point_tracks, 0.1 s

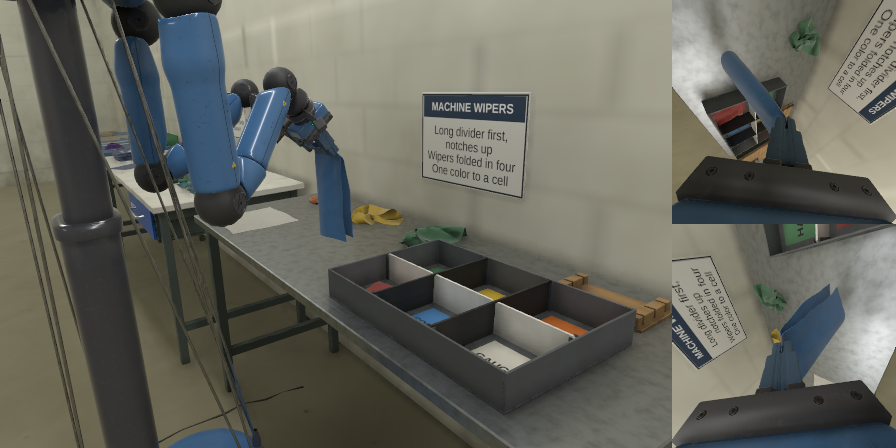R -13 -190 1233, 50 54 68, -60 78 -17, 3. L -71 -213 1325, 78 62 6, 60 -78 18, 2. Base. Camera 512, -5 -96 -29
0: (304.2, 115.5, 1.151)
1: (332.6, 144.6, 1.235)
2: (327.1, 151.4, 1.231)
10: (274.0, 116.7, 1.319)
11: (311.3, 141.6, 1.327)
12: (306.3, 147.7, 1.323)
base: (0.000, 0.000, 0.000)

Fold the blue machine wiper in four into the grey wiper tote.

0: (304.1, 115.4, 1.151)
1: (332.4, 144.8, 1.235)
2: (327.3, 151.1, 1.231)
10: (274.0, 116.7, 1.319)
11: (311.0, 141.9, 1.327)
12: (306.5, 147.4, 1.324)
